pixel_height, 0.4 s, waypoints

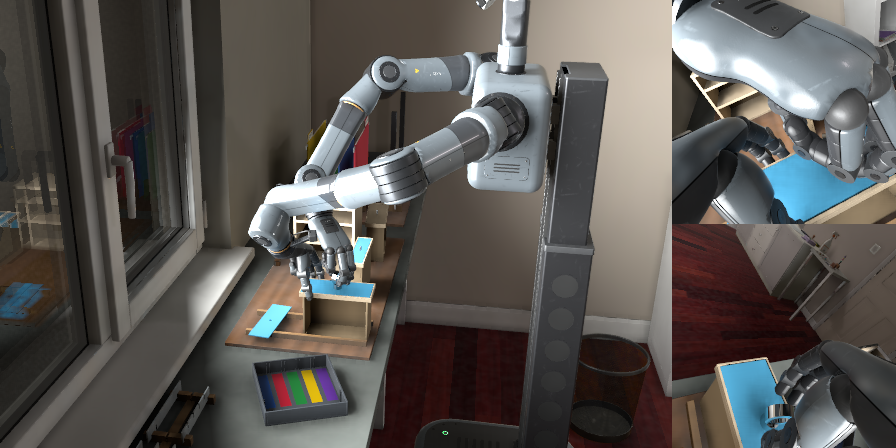R 9 806 1694, 0 100 0, 47 0 -88, 38, tips 17 19 124, 26 74 125, 6 74 125, -13 40 67. L -50 838 1705, 29 96 -6, -19 0 -98, 71, tips 17 -3 124, 28 -90 125, 6 -90 125, -14 -43 57. Base. Camera 967, 0 37 93, 100 -1 0

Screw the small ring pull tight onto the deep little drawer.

R337274162500493499499t500500500i500499500m500500500r500500500 L311285126499500500485t503460494i500522499m499520497r500500500 B500500500
